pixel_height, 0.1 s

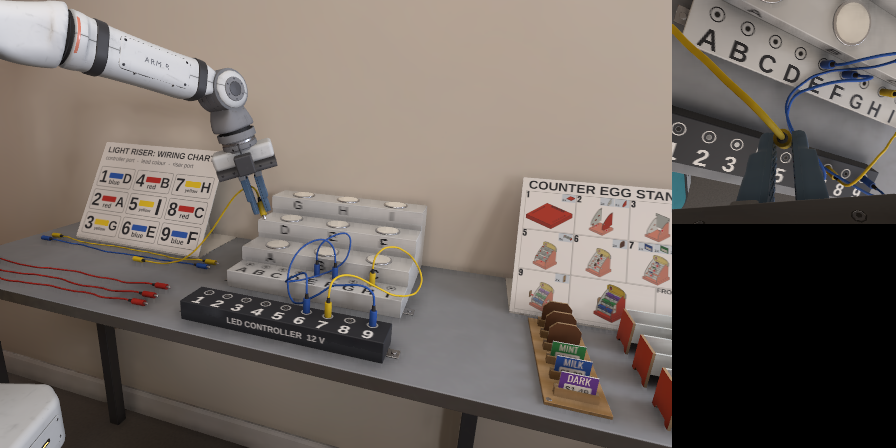R -140 213 819, 27 95 13, 95 -29 15, 12. Base. Camera 427, 1 29 96, 100 -3 0

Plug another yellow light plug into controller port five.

R269209217520516509488 B500500500
